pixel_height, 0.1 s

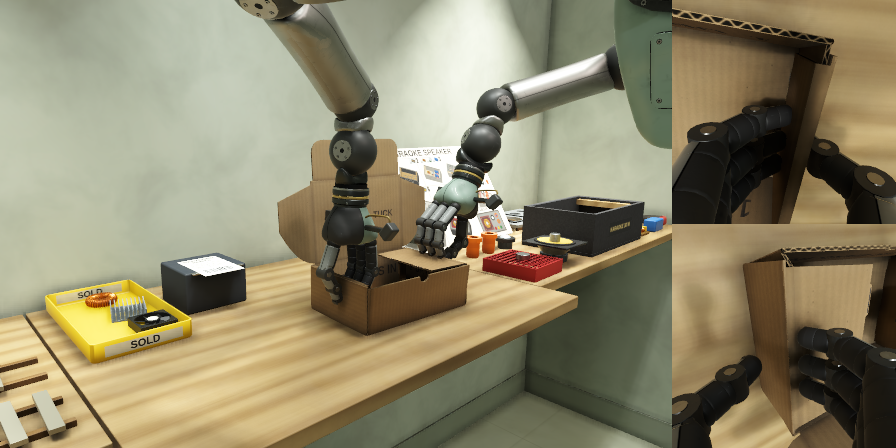R 197 236 947, -38 88 -28, -70 -47 -54, 28, tips 0 -27 145, 23 19 143, 0 19 143, -23 18 143. L 15 268 806, -5 100 -2, -75 -6 -66, 3, tips 0 17 145, 23 -2 143, 0 -4 144, -23 -6 145. Base. Camera 321, 0 19 98, 100 0 0

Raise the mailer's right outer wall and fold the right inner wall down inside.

R435253080493500508493t500499501i500494503m500493501r500498503 L341292050500500499497t500467481i500510495m500514493r500513494 B500500499
